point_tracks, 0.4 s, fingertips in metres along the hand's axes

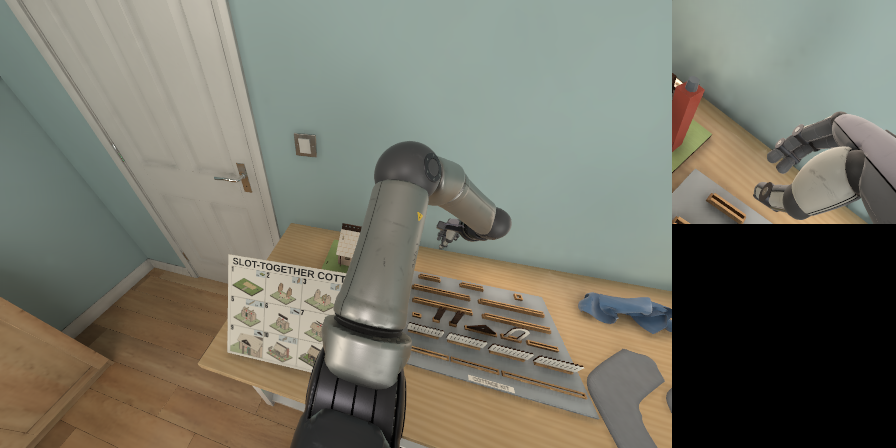R 321 54 678, -19 69 70, 32 -63 71, 19, tips 13 24 105, 20 55 106, 5 55 105, -8 34 55. Base. Head -75 40. Camera 712, 0 -76 -64
0: (464.8, 212.1, 0.593)
1: (441.2, 245.2, 0.664)
2: (440.9, 236.4, 0.691)
3 thumb: (0.013, 0.024, 0.105)
4 index: (0.020, 0.055, 0.106)
5 middle: (0.005, 0.055, 0.105)
6 ring: (-0.008, 0.034, 0.055)
base: (0.000, 0.000, 0.000)
head: (-1.301, 0.698)

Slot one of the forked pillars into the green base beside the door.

0: (463.2, 226.7, 0.563)
1: (447.7, 262.6, 0.629)
2: (446.9, 252.7, 0.657)
4 index: (0.019, 0.055, 0.106)
5 middle: (0.005, 0.054, 0.106)
6 ring: (-0.009, 0.034, 0.055)
head: (-1.299, 0.699)
